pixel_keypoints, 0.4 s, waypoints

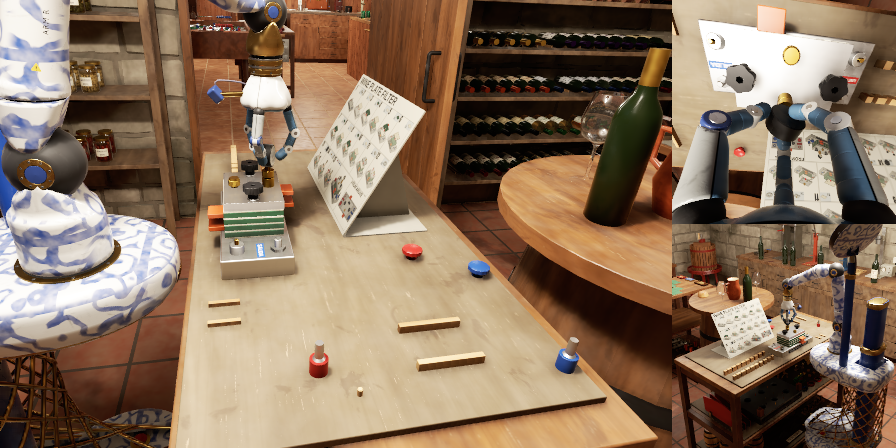R -132 -134 895, -5 89 45, 20 -43 88, 28, tips 0 -25 146, 16 6 146, -21 12 145. Base. Camera 479, 4 -89 -45

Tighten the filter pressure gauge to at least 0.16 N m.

R431299501425396518439393483t500523490i472487480m523487488 B500500500
